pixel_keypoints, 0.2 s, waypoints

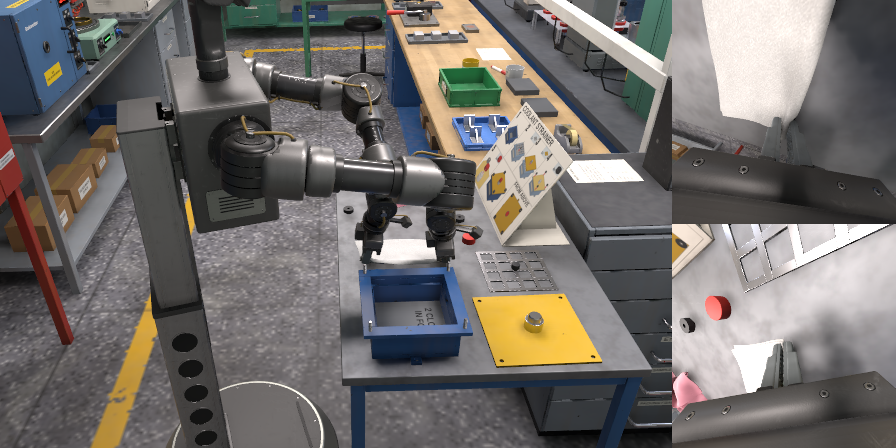R 297 89 1594, 21 57 80, -2 82 -58, 2. L 82 90 1605, -15 70 70, -4 71 -71, 10. Base. Camera 1814, -3 -84 -54

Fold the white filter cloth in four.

R605516496608545498608561494 L537507495529562492529544499 B500500500
